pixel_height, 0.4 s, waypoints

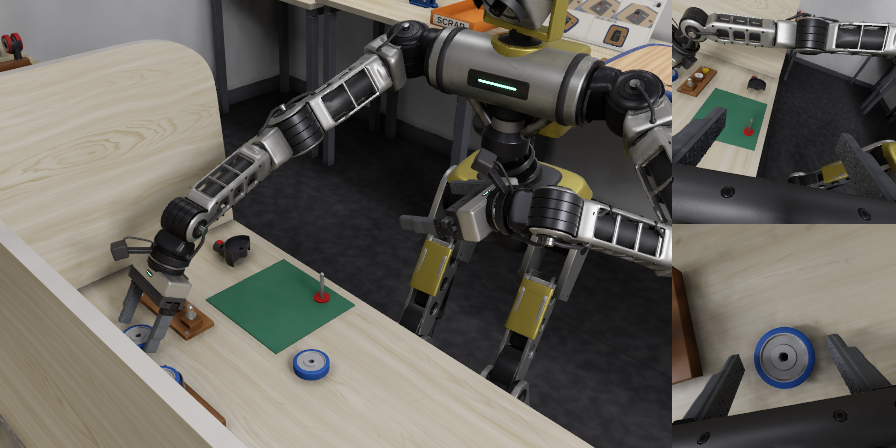R -320 810 939, -40 86 -32, -63 0 78, 84. L 157 560 945, -64 35 68, 70 -10 71, 110. Camera 835, 1 53 85, 100 -2 0

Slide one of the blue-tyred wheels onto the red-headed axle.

R138331020500500500500 L433203275
